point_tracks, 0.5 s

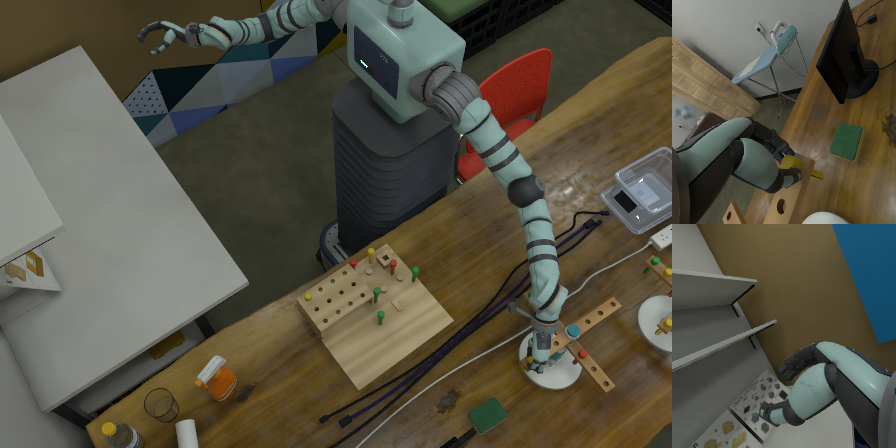R -516 -490 1718, -80 60 -6, -59 -76 28, 42, tips 13 12 104, 18 67 105, 3 67 105. L 494 344 1595, 0 50 86, -3 -86 50, 14, tips 13 -26 104, 18 -53 105, 4 -53 105. Base. Camera 1809, -3 -50 -87
0: (181.8, 18.0, 1.725)
1: (151.8, 51.2, 1.709)
2: (140.3, 35.8, 1.726)
3: (0.013, 0.012, 0.104)
4: (0.018, 0.067, 0.105)
5: (0.003, 0.067, 0.105)
10: (543.5, 342.8, 1.492)
11: (528.6, 352.3, 1.604)
12: (531.1, 365.2, 1.587)
13: (0.013, -0.026, 0.104)
14: (0.018, -0.053, 0.105)
15: (0.004, -0.053, 0.105)
base: (0.000, 0.000, 0.000)

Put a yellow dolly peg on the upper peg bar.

0: (181.8, 17.9, 1.725)
1: (151.9, 51.2, 1.709)
2: (140.3, 35.7, 1.727)
4: (0.017, 0.066, 0.105)
10: (543.1, 343.1, 1.494)
11: (528.6, 355.2, 1.603)
12: (530.1, 362.8, 1.593)
13: (0.014, -0.036, 0.101)
14: (0.018, -0.045, 0.103)
15: (0.003, -0.050, 0.104)
